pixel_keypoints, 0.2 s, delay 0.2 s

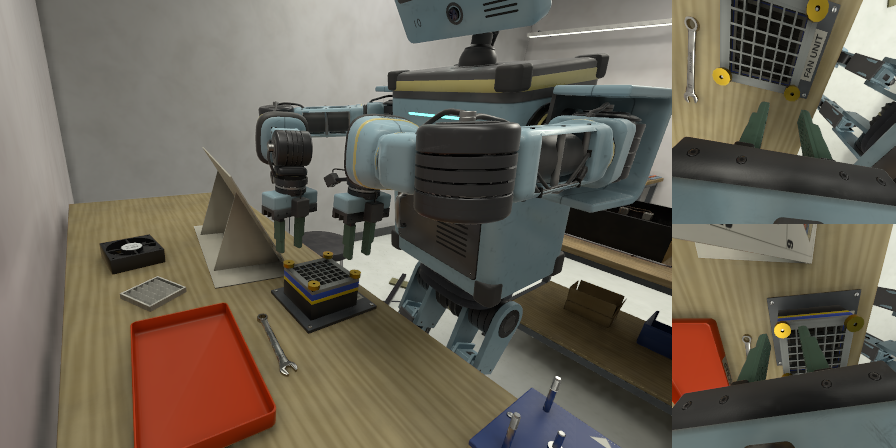R -103 44 745, -7 93 35, 73 -19 66, 37. L 44 55 701, -8 94 33, 80 -14 58, 37. Base. Camera 432, 8 -94 -34

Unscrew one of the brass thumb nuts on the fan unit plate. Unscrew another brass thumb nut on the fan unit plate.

R454450500442533500463524500 L528462526532541522511547528 B500500500
